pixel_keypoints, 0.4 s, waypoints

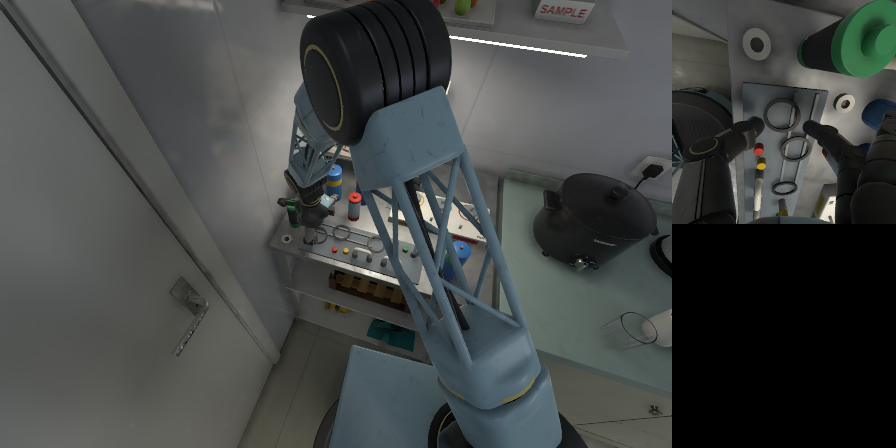R -61 15 997, 5 47 88, 25 -86 45, 52, tips 0 -39 176, 30 125 157, 0 36 178, -30 125 157. Base. Camera 1674, 0 -59 -81

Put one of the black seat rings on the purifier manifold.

R477485521478527518484496521t500500500i500500500m500500500r500500500 B500500500
